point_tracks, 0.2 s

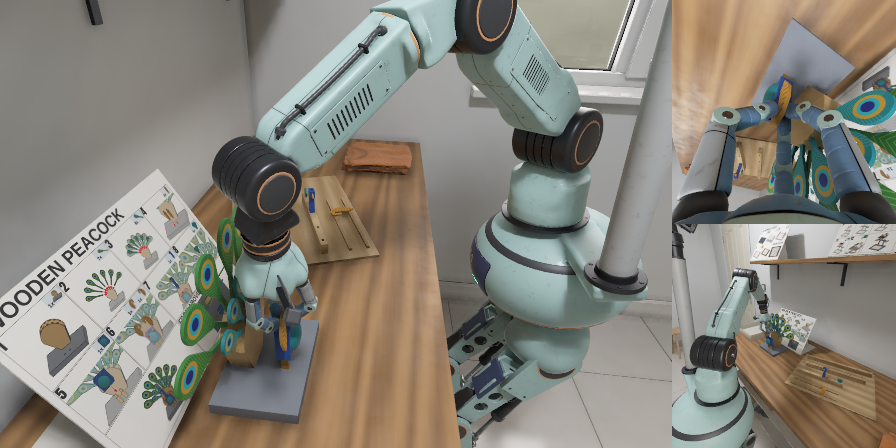R -85 138 617, 0 75 66, -99 -8 9, 6, tips 0 -16 145, 8 4 145, -8 4 145. Base. Camera 595, 2 -85 -52
0: (269.1, 260.7, 0.538)
1: (286.6, 317.1, 0.616)
2: (269.2, 315.4, 0.619)
3: (0.000, -0.016, 0.145)
4: (0.008, 0.004, 0.145)
5: (-0.008, 0.004, 0.145)
base: (0.000, 0.000, 0.000)

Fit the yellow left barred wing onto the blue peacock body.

0: (277.1, 245.3, 0.558)
1: (289.6, 310.6, 0.623)
2: (273.1, 308.9, 0.625)
4: (0.007, 0.004, 0.145)
5: (-0.007, 0.004, 0.145)
